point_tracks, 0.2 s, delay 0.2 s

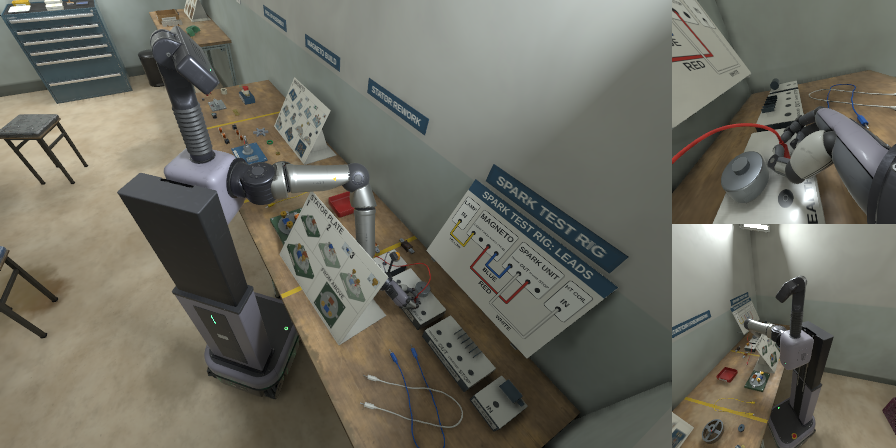R 272 245 1039, 86 24 45, 16 71 -69, 0, tips 15 30 91, 16 47 90, 5 36 62, -8 34 55. Base. Camera 986, 3 -68 -73
0: (388.9, 292.3, 0.985)
1: (416.6, 294.9, 1.046)
2: (418.7, 300.2, 1.032)
3: (0.015, 0.030, 0.091)
4: (0.016, 0.047, 0.090)
5: (0.005, 0.036, 0.062)
6: (-0.008, 0.034, 0.055)
base: (0.000, 0.000, 0.000)

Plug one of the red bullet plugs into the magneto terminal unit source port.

0: (389.3, 292.1, 0.985)
1: (415.8, 292.4, 1.052)
2: (419.6, 302.4, 1.027)
3: (0.014, 0.020, 0.090)
4: (0.012, 0.063, 0.093)
6: (-0.008, 0.034, 0.056)
